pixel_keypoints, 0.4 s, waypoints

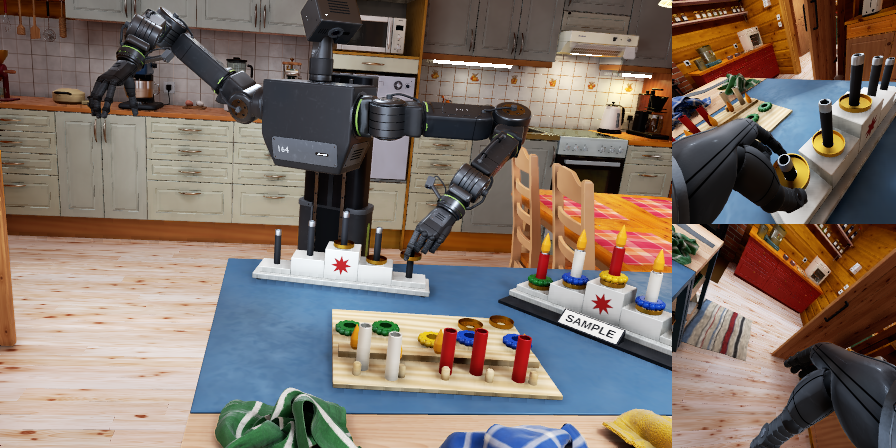R -490 -252 1335, -7 96 27, -42 22 -88, 81, tips 13 -10 103, 18 89 104, 3 90 105, -11 90 102, -24 88 86. L 167 63 1300, -43 80 41, 46 -20 86, 28, tips 13 -11 104, 12 -65 105, 5 -38 53, -8 -34 48, -18 -34 43. Base. Camera 480, 7 -96 -26

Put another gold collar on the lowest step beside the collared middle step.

R282251500300331500267334500 L599502509575565503570570514t500491499i502510499m500500500r500500500l500500500 B500500500
